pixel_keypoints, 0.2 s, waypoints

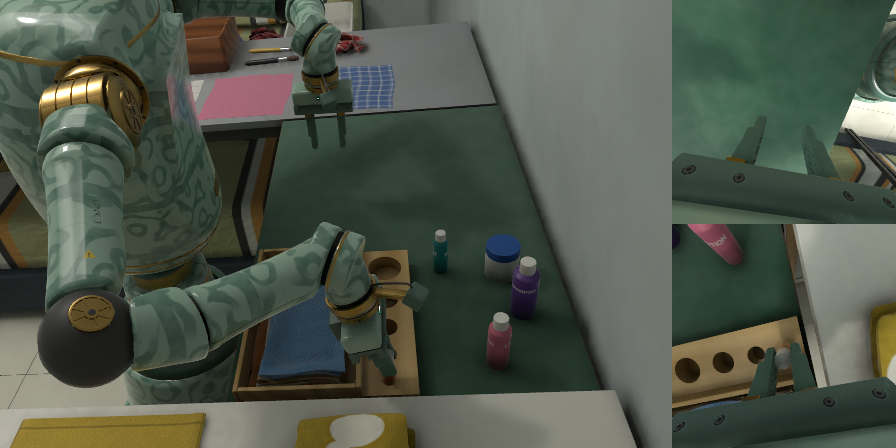R 73 194 861, 37 73 58, -5 64 -77, 17. L -14 -166 1208, 10 77 63, -99 4 11, 45. Base. Camera 1537, -10 -77 -63

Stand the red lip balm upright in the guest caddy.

R521621501550689499550717503 B500500500
